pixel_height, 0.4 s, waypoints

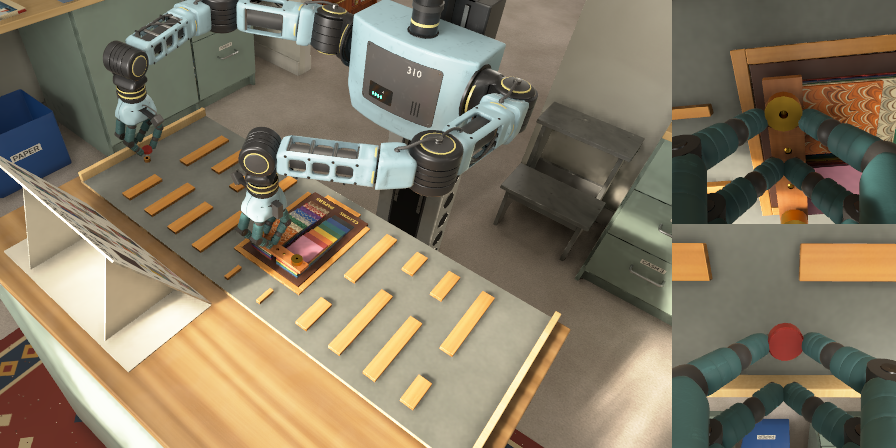R -414 784 1011, -7 100 5, -61 0 -79, 18, tips 18 -16 131, 19 19 131, -19 6 127, -19 -7 127. L -94 798 737, 1 100 0, 70 -1 71, 18, tips 19 16 131, 19 -18 131, -19 -7 129, -19 7 128. Base. Camera 862, 5 71 70, 100 -6 0

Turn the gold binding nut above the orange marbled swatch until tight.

R141142078500500500485t500511496i500482493m500496498r500504498 L265236064500500500513t500507500i500494500m500487502r500513502 B500500500
